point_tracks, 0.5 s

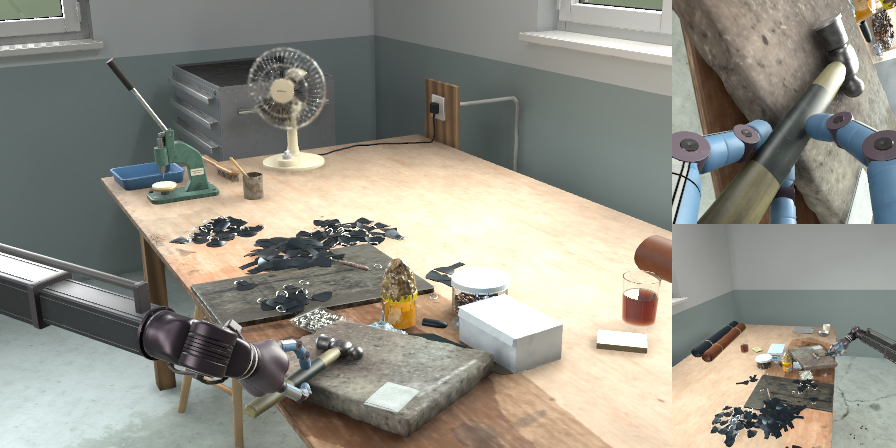R -64 261 1487, 49 32 81, 86 -32 -40, 24, tips 0 -18 146, 23 13 148, -14 7 146. Camera 1520, -3 -95 -32
0: (256.4, 364.9, 1.390)
1: (285.9, 382.2, 1.496)
2: (308.2, 375.4, 1.478)
3: (0.000, -0.018, 0.146)
4: (0.023, 0.013, 0.148)
5: (-0.014, 0.007, 0.146)

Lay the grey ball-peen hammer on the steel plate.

0: (254.4, 362.7, 1.385)
1: (290.0, 375.1, 1.489)
2: (303.3, 370.8, 1.477)
3: (0.000, -0.004, 0.139)
4: (0.000, -0.001, 0.136)
5: (0.003, -0.001, 0.136)
